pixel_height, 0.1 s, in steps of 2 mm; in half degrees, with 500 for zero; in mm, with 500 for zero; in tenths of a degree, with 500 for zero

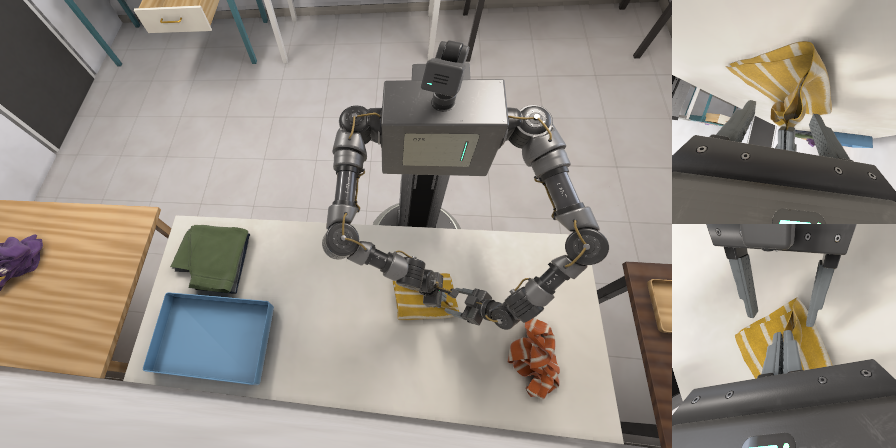R 216 1364 335, 44 90 -6, -19 3 -98, 2. L 257 1383 326, -63 67 39, -53 -1 -85, 76. Base. Camera 2270, -11 90 43, 99 12 0

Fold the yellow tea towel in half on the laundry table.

R442296453500500500501 L453300444500500500494 B500500500
